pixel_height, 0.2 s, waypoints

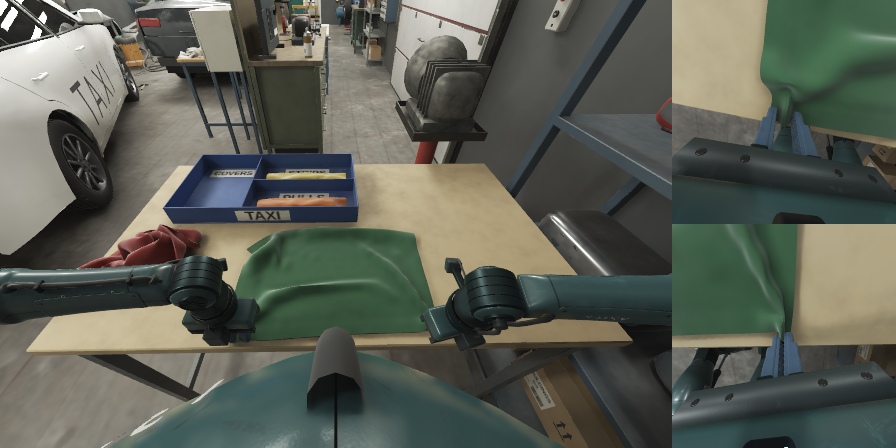R 210 504 192, 0 99 14, 98 -3 22, 4. L -199 512 190, -1 100 2, 100 1 2, 21. Base. Head 0 45. Camera 528, 0 71 71, 100 0 0

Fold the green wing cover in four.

R438332024500500500499 L239335012499500501498 B500500500
